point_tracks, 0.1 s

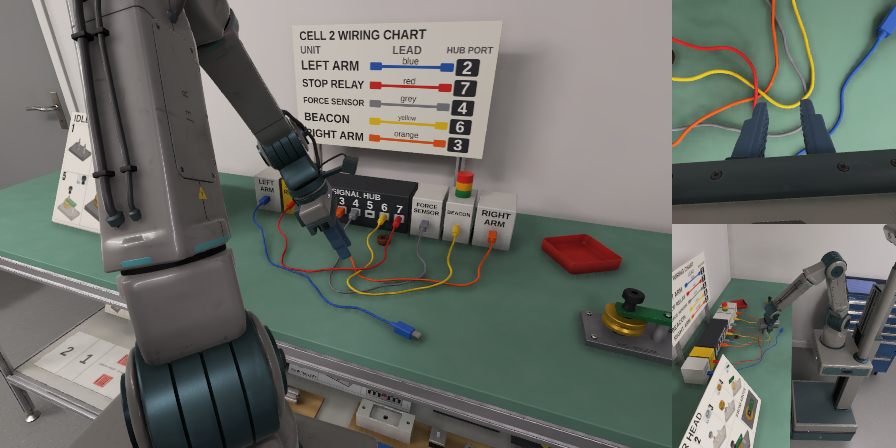R 15 43 744, 46 79 41, -4 48 -88, 29. Base. Camera 468, -2 -89 -46
0: (312.1, 194.1, 0.695)
1: (343.1, 239.3, 0.765)
2: (342.6, 252.9, 0.722)
base: (0.000, 0.000, 0.000)

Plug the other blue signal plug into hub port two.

0: (327.6, 202.8, 0.669)
1: (359.7, 251.7, 0.731)
2: (355.4, 266.5, 0.689)
